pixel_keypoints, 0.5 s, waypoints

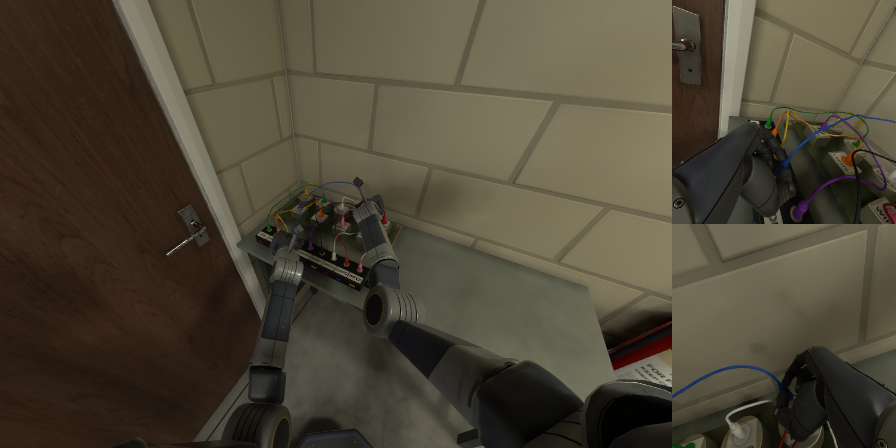R 106 -80 890, -38 0 92, 86 -36 36, 1, tips 18 34 106, 19 57 108, 6 44 64, -10 42 58, -22 41 53. L -138 49 781, 38 -7 92, 87 38 -32, 1, tips 18 -34 106, 19 -57 108, 7 -44 65, -10 -42 58, -22 -41 52. Base. Camera 625, 0 -75 -66

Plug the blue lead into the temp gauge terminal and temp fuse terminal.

R541466490523471493526469489t500504498i501496498m500500500r500500500l500500500 L438527500461520502458519498t500497499i500503498m500500500r500500500l501501500 B500500500
